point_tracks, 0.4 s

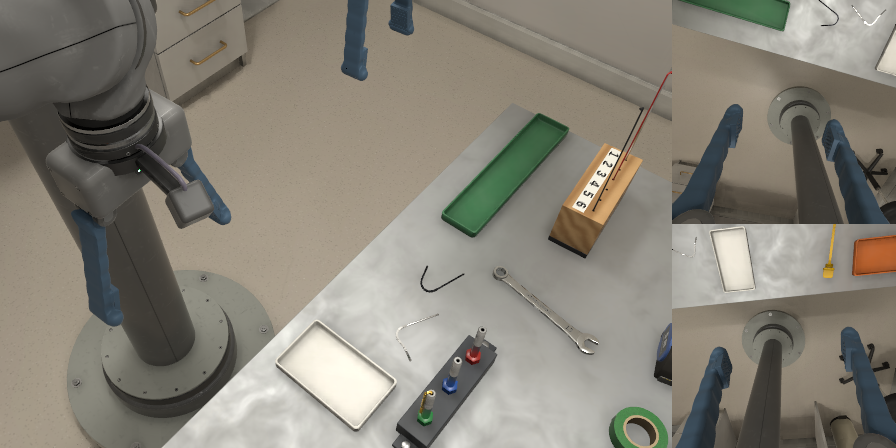R -160 30 594, 0 61 79, -60 63 -49, 124. L 53 -223 789, 1 62 79, -58 65 -50, 92. Camera 775, 0 -61 -79
0: (128.8, 167.8, 0.499)
1: (215.8, 207.5, 0.629)
2: (102.2, 310.1, 0.558)
10: (382.0, -50.3, 0.695)
11: (352.3, 66.2, 0.761)
12: (401.5, 19.9, 0.817)

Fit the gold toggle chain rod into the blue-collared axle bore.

0: (32.1, 228.3, 0.452)
1: (157.4, 266.3, 0.576)
2: (5.4, 365.6, 0.518)
10: (356.3, 21.7, 0.664)
11: (363.8, 128.0, 0.737)
12: (385.6, 92.5, 0.770)
